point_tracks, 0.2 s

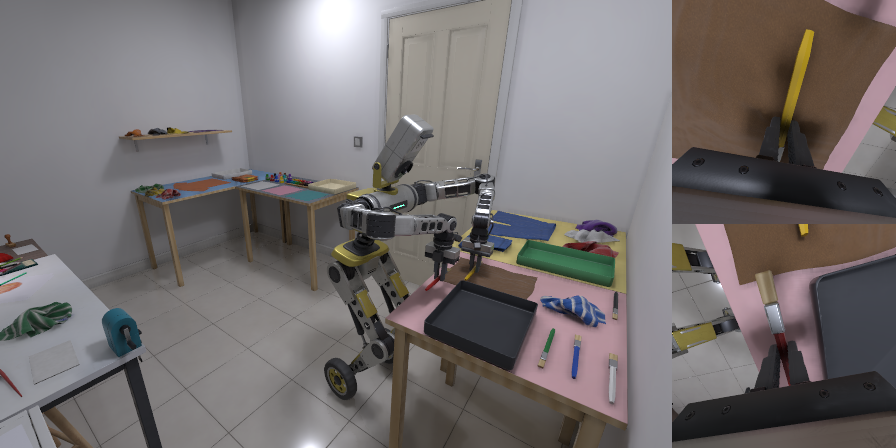R 381 193 1204, 1 94 34, 76 21 -62, 13. L 572 183 1352, 2 94 34, -78 -20 59, 13. Base. Camera 1429, -2 -94 -34
0: (441.8, 245.6, 1.163)
1: (434.4, 274.2, 1.214)
2: (442.8, 277.0, 1.194)
10: (477.3, 240.6, 1.311)
11: (469.5, 266.2, 1.362)
12: (477.6, 268.5, 1.342)
base: (0.000, 0.000, 0.000)

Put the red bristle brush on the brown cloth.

0: (443.0, 245.6, 1.164)
1: (436.0, 274.3, 1.214)
2: (443.6, 276.7, 1.195)
10: (476.7, 243.1, 1.315)
11: (469.3, 268.7, 1.364)
12: (476.5, 270.8, 1.346)
